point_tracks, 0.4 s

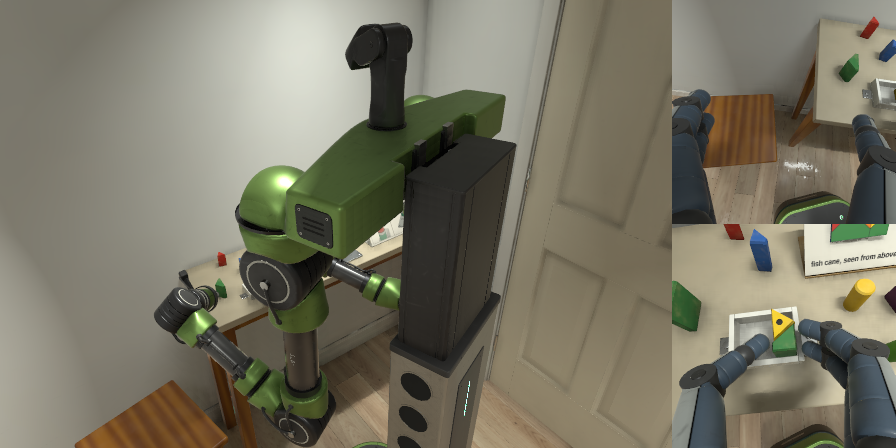R -224 171 1505, -36 28 89, 84 -30 44, 28, tips 0 -22 145, 12 22 146, -12 24 147. L -383 218 1223, -45 26 85, 78 -34 52, 126, tips 0 75 145, 12 -74 147, -12 -74 147. Base. Camera 1791, -3 -86 -51
0: (274.9, 268.8, 1.399)
1: (258.7, 278.7, 1.495)
2: (272.3, 273.5, 1.516)
3: (0.000, -0.022, 0.145)
4: (0.012, 0.022, 0.146)
5: (-0.012, 0.024, 0.147)
10: (198.1, 300.7, 1.121)
11: (214.5, 294.3, 1.261)
12: (161.8, 318.6, 1.185)
13: (0.000, 0.075, 0.145)
14: (0.012, -0.074, 0.147)
15: (-0.012, -0.074, 0.147)
base: (0.000, 0.000, 0.000)

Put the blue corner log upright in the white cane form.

0: (273.2, 257.4, 1.378)
1: (257.0, 268.2, 1.473)
2: (270.8, 263.1, 1.495)
3: (0.000, -0.023, 0.145)
4: (0.012, 0.022, 0.147)
5: (-0.012, 0.023, 0.147)
10: (198.1, 300.7, 1.121)
11: (214.5, 294.4, 1.261)
12: (161.8, 318.6, 1.185)
